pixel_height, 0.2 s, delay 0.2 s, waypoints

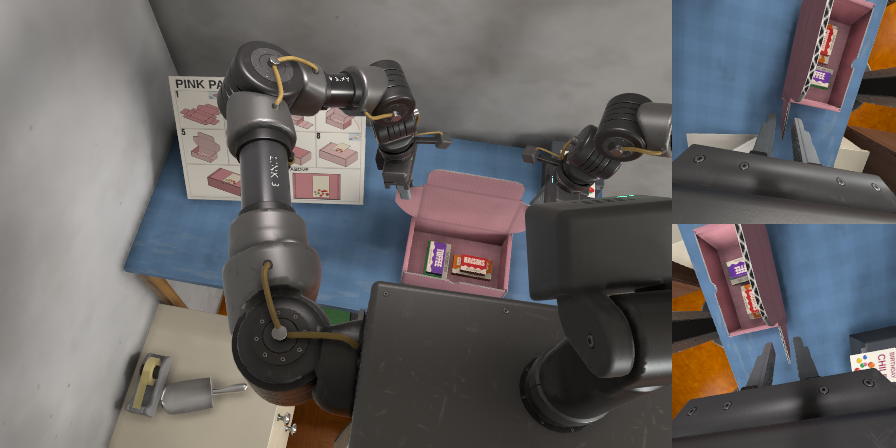R 370 1021 550, -22 98 0, 22 5 97, 27. L 115 1021 607, 20 98 -9, -22 -5 -97, 22. Base. Camera 1194, -3 89 46, 100 3 0

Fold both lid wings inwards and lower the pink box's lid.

R536209173500500500492 L406187173500500500492 B500500500
